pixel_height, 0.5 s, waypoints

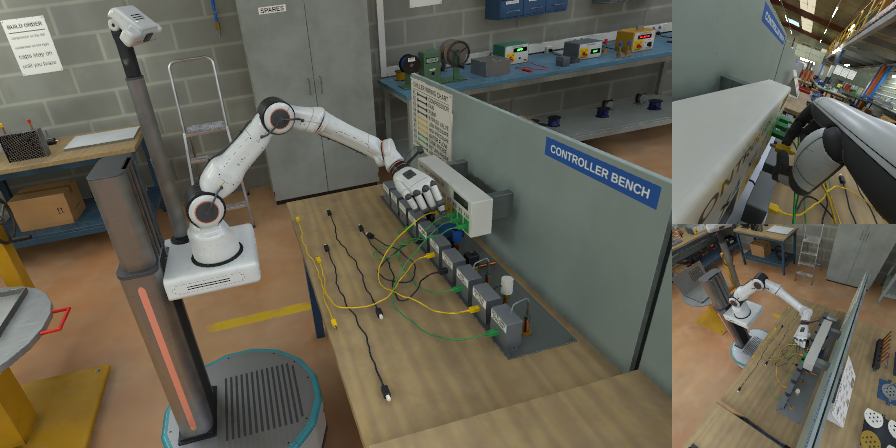R 262 723 1346, 41 87 -26, 21 -37 -91, 0, tips 26 52 154, 26 82 156, 9 64 89, -14 62 79, -31 60 72. Base. Camera 912, -5 47 88, 99 11 0

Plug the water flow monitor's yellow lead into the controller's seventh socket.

R441213190500500499500t501509496i501492497m500501499r500500500l501500500 B500500500
